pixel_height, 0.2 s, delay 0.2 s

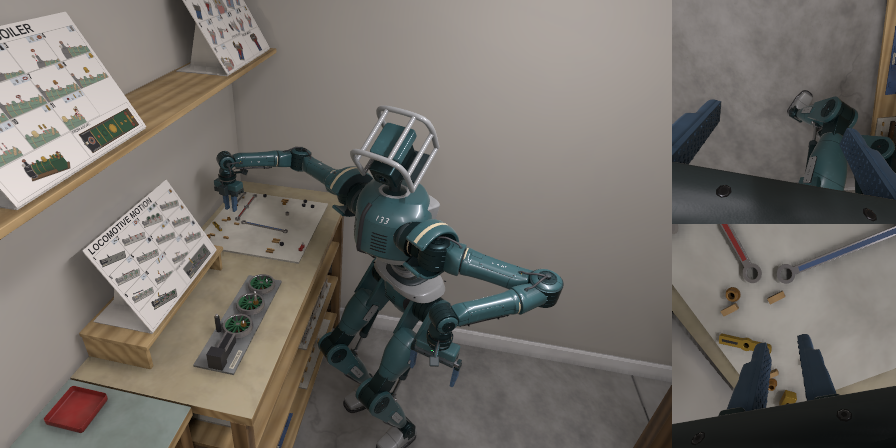R -404 998 1673, 0 100 0, 90 0 -44, 26. L 300 1074 912, 0 100 0, -85 0 53, 110. Base. Camera 1107, 1 54 84, 100 -2 0

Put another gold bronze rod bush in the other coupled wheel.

R227205080501503501500 L431371033
